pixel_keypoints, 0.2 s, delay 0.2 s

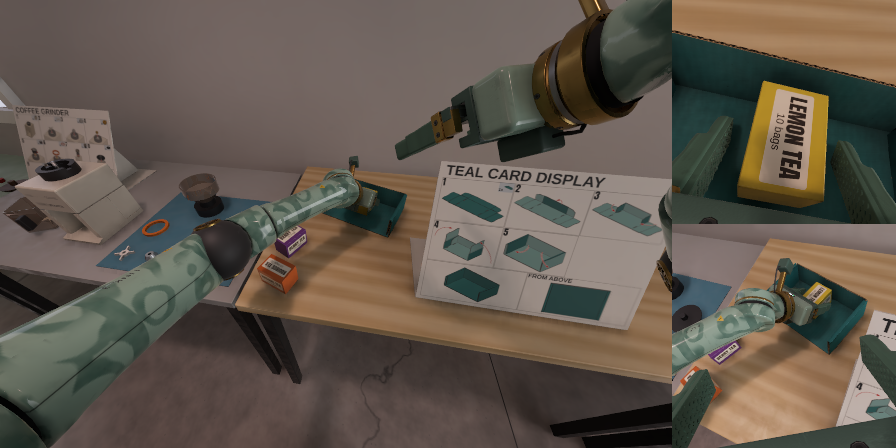R 140 -107 292, -29 -1 96, 93 -26 28, 110. L 91 -82 721, 39 1 92, 87 32 -37, 75. Base. Head 9 43. Camera 476, 0 -73 -68

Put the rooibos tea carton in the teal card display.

R719299500 L508432372540451387507437399 B500500500 E500500
